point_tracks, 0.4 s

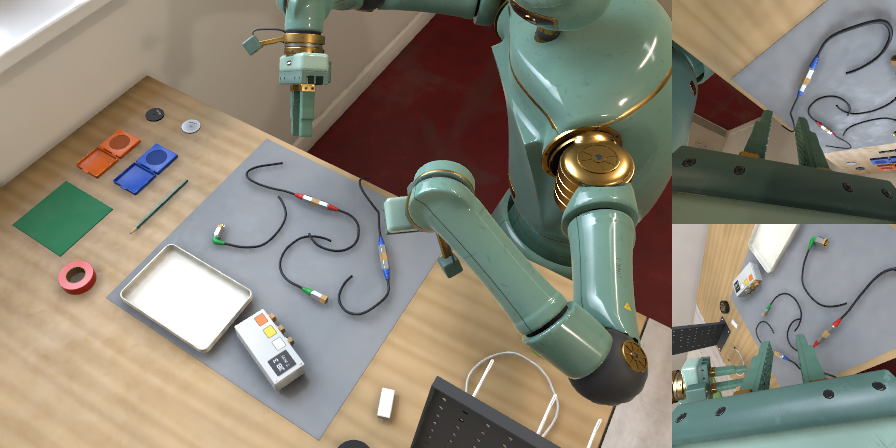R -58 -160 999, -4 98 20, -40 -20 89, 29. L 121 1 951, -6 17 98, -99 10 -8, 29. Camera 885, 0 -60 -80
0: (302.3, 54.4, 0.974)
1: (305.8, 129.0, 0.976)
2: (295.6, 127.3, 1.021)
10: (426.1, 209.4, 0.832)
11: (395.0, 225.0, 0.949)
12: (425.3, 222.0, 0.953)

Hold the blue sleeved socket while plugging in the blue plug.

done
